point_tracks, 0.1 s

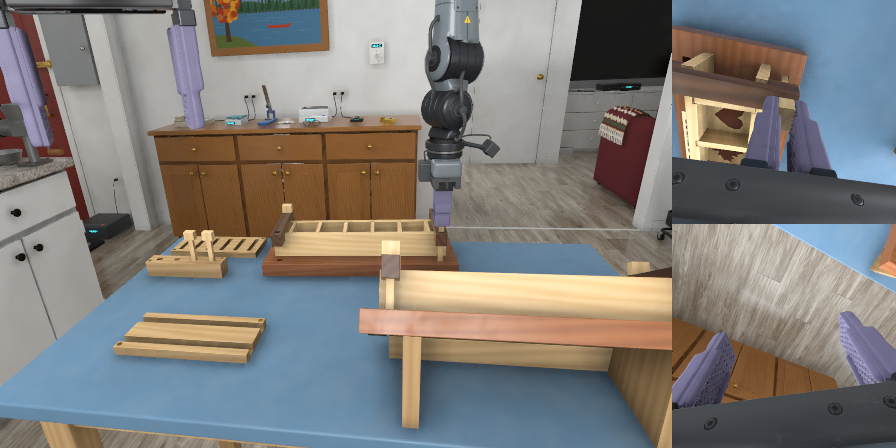R -161 -79 317, 5 93 37, 89 -21 41, 94. L 205 -12 821, 5 93 37, -9 37 -92, 13. Base. Camera 1263, -5 -93 -37
0: (77.1, -70.9, 0.273)
1: (30.8, 126.8, 0.293)
2: (197.8, 110.7, 0.341)
10: (443.2, 156.4, 0.777)
11: (441.6, 220.2, 0.806)
12: (439.2, 214.1, 0.837)
base: (0.000, 0.000, 0.000)

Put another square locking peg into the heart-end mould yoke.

0: (76.9, -70.8, 0.273)
1: (30.6, 127.0, 0.293)
2: (197.7, 110.8, 0.341)
10: (442.4, 161.7, 0.781)
11: (440.3, 223.7, 0.816)
12: (438.9, 220.0, 0.835)
